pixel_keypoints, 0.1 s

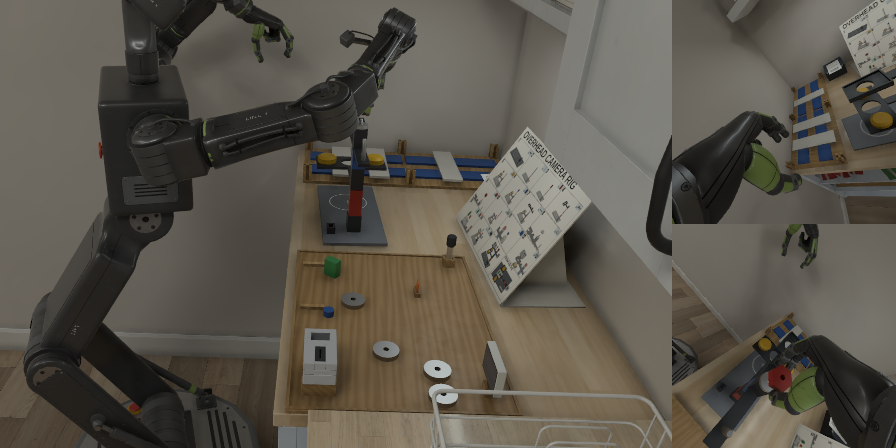R 63 -273 1515, -7 90 44, -32 -44 84, 35, tips 16 21 125, 24 71 125, 6 71 125, -10 43 56, -22 42 51. L -169 -459 1777, 11 85 52, -93 27 -26, 60, tips 15 -10 124, 24 -84 126, 6 -85 126, -10 -40 66, -21 -39 59. Base. Camera 1667, 5 -89 -46

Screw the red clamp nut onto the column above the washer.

R529246503528328506523321498t501512498i499493499m500495499r500500500l501499501 L430180500424251501450243500t500500500i500500500m500499500r500500500l500500499 B500500500
